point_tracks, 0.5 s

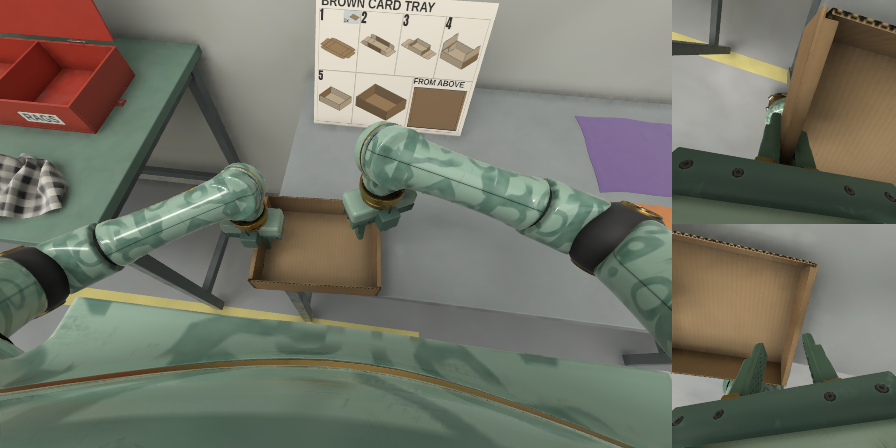R 70 8 559, 0 47 88, 94 -31 16, 44. L -162 42 648, -2 45 89, 100 6 0, 9. Base. Head 7 63. Camera 1401, 0 -45 -89
0: (379.6, 192.4, 0.453)
1: (356.1, 232.3, 0.554)
2: (386.1, 222.0, 0.564)
10: (250.1, 216.4, 0.541)
11: (269.4, 241.9, 0.648)
12: (256.4, 241.2, 0.648)
base: (0.000, 0.000, 0.000)
head: (0.120, 1.099)

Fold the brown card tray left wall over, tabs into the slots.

0: (407.3, 187.7, 0.459)
1: (382.2, 232.9, 0.555)
2: (405.6, 213.7, 0.575)
10: (251.9, 203.3, 0.544)
11: (270.2, 230.9, 0.650)
12: (258.5, 230.1, 0.651)
